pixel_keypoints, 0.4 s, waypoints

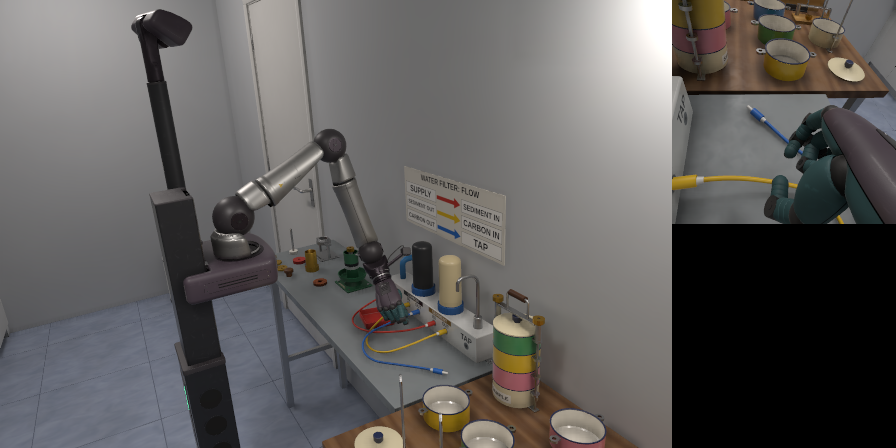R 212 290 1547, 49 84 25, -8 33 -94, 10, tips 18 29 107, 18 65 108, 7 43 74, -10 40 66, -22 39 60. Base. Camera 1701, -9 -94 -32

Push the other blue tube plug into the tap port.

R563623450583672443580683438t500500500i500500500m500500500r500500500l500500500 B500500500
